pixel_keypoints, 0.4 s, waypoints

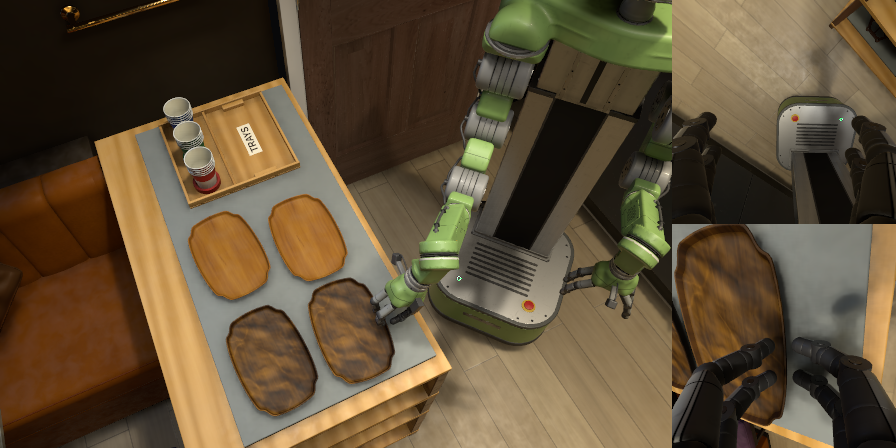R 118 216 1304, -37 60 71, 86 -5 50, 16, tips 19 -16 146, 18 16 147, -18 16 147, -18 -16 147. L 639 178 1340, 2 52 85, -90 -36 24, 126, tips 18 74 147, 18 -74 147, -18 -74 147, -18 74 147. Base. Camera 2048, -2 -52 -85

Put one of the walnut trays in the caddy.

R569598508541637509550635506t500500500i500500500m500500500r500500500 L777574500728589500788624500 B500500500
